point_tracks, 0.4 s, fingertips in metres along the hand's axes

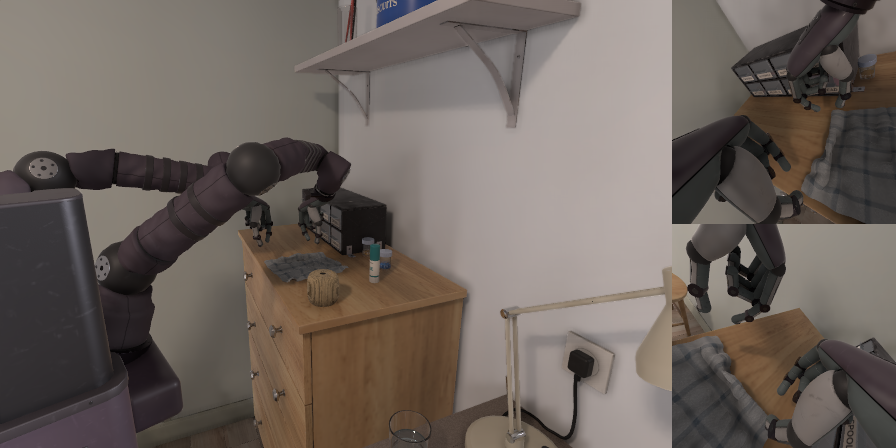R -74 44 1166, 6 95 31, -67 -19 72, 14, tips 15 21 140, 15 64 141, 6 35 80, -9 32 70, -22 32 62. L -214 47 1111, 13 97 22, -30 24 -92, 14, tips 15 -21 139, 15 -64 141, 7 -35 80, -9 -33 70, -22 -31 62. Camera 410, 0 -97 -26
0: (308.2, 199.8, 1.129)
1: (314.7, 238.3, 1.154)
2: (307.9, 236.0, 1.178)
3 thumb: (0.015, 0.021, 0.140)
4 index: (0.015, 0.064, 0.141)
5 middle: (0.006, 0.035, 0.080)
6 ring: (-0.009, 0.032, 0.070)
7 little: (-0.022, 0.032, 0.062)
10: (255.7, 199.2, 1.085)
11: (260.0, 240.6, 1.095)
12: (265.4, 237.4, 1.126)
13 thumb: (0.015, -0.021, 0.139)
14 index: (0.015, -0.064, 0.141)
15 middle: (0.007, -0.035, 0.080)
16 ring: (-0.009, -0.033, 0.070)
17 little: (-0.022, -0.031, 0.062)

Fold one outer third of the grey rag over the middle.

0: (311.1, 201.9, 1.134)
1: (318.0, 240.0, 1.161)
2: (310.8, 237.7, 1.184)
3 thumb: (0.014, 0.021, 0.140)
10: (263.9, 204.7, 1.088)
11: (272.5, 245.0, 1.104)
12: (273.8, 241.6, 1.136)
13 thumb: (0.014, -0.020, 0.140)
